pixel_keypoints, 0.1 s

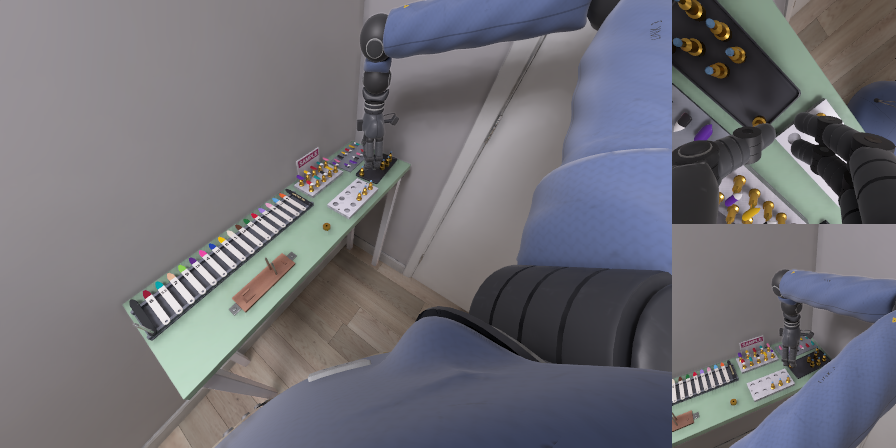R 120 -226 816, 3 68 74, 15 72 -67, 17, tips 0 -20 177, 15 20 179, -15 19 178. Base. Camera 571, 0 -64 -77

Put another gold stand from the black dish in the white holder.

R540347539536390540536400533t500500500i500500500m500500500 B500500500
